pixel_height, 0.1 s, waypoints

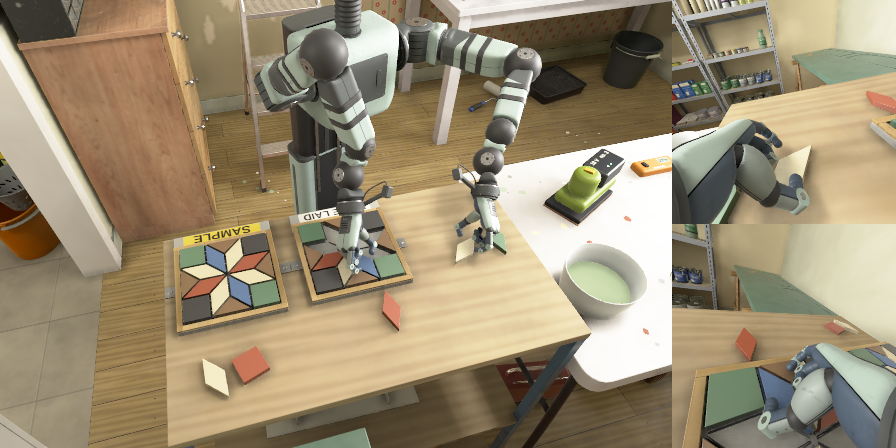R 63 839 654, 47 84 -28, -51 0 -86, 28, tips 14 12 91, 13 69 91, 5 37 55, -8 35 49. L 298 846 712, -53 79 -31, -51 0 86, 27, tips 13 -12 91, 13 -67 91, 5 -37 62, -8 -34 55. Base. Camera 874, -1 73 68, 100 1 0

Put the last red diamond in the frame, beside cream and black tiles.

R382278055497522496499t500500500i500500500m500500506r500499505 L465243028500500500501t500501500i500500501m500500500r500500500 B500500500
